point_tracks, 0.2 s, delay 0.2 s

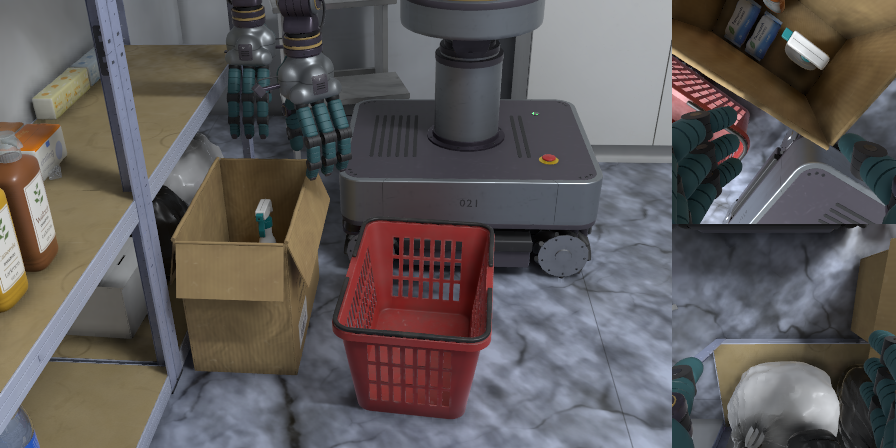R -207 -300 2053, 4 86 51, -11 51 -85, 202, tips 0 -119 232, 37 116 235, 0 116 235, -37 116 235. L -54 -161 1752, 6 87 49, -46 -41 79, 126, tips 0 85 232, 37 -70 235, 0 -70 235, -37 -69 235. Camera 1135, -4 -86 -50
0: (252.6, 66.0, 1.993)
1: (264.7, 94.4, 2.148)
2: (248.4, 126.5, 1.959)
3: (0.000, -0.119, 0.232)
4: (0.037, 0.116, 0.235)
5: (0.000, 0.116, 0.235)
6: (-0.037, 0.116, 0.235)
10: (306.9, 101.7, 1.693)
11: (297.6, 141.1, 1.810)
12: (325.8, 163.3, 1.695)
13: (0.000, 0.085, 0.232)
14: (0.037, -0.070, 0.235)
15: (0.000, -0.070, 0.235)
16: (-0.037, -0.069, 0.235)

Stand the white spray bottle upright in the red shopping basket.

0: (252.7, 66.0, 1.993)
1: (264.7, 94.5, 2.148)
2: (248.5, 126.5, 1.958)
10: (292.2, 99.5, 1.687)
11: (281.7, 143.4, 1.785)
12: (314.2, 156.9, 1.706)
13: (0.000, 0.067, 0.232)
14: (0.037, -0.057, 0.235)
15: (0.000, -0.057, 0.235)
16: (-0.037, -0.057, 0.235)
